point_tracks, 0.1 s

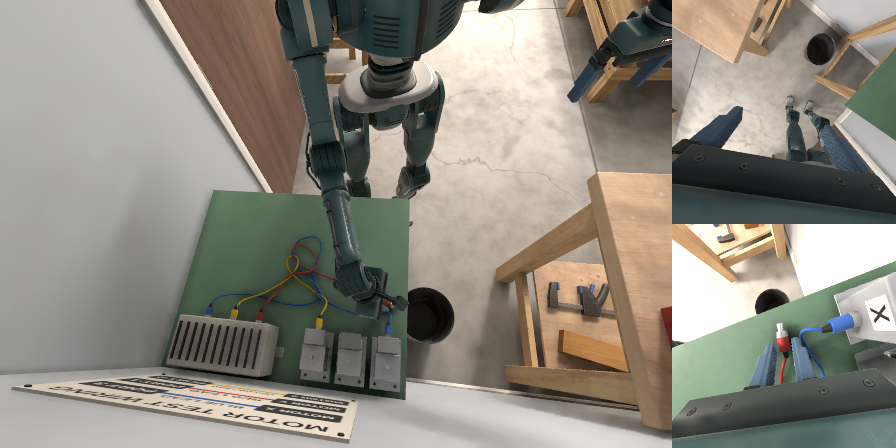R 125 201 790, 43 43 79, -24 90 -36, 22. L 498 -253 565, 10 39 91, -97 24 0, 110. Base. Camera 838, -10 -39 -91
0: (367.4, 289.3, 0.695)
1: (385.3, 293.2, 0.798)
2: (382.2, 309.7, 0.783)
10: (663.6, 19.8, 0.455)
11: (572.0, 93.7, 0.565)
12: (641.0, 76.3, 0.565)
base: (0.000, 0.000, 0.000)

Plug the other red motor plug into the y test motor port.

0: (367.5, 289.4, 0.700)
1: (385.2, 293.5, 0.802)
2: (382.1, 309.9, 0.787)
10: (663.6, 19.8, 0.455)
11: (572.0, 93.6, 0.565)
12: (640.9, 76.3, 0.565)
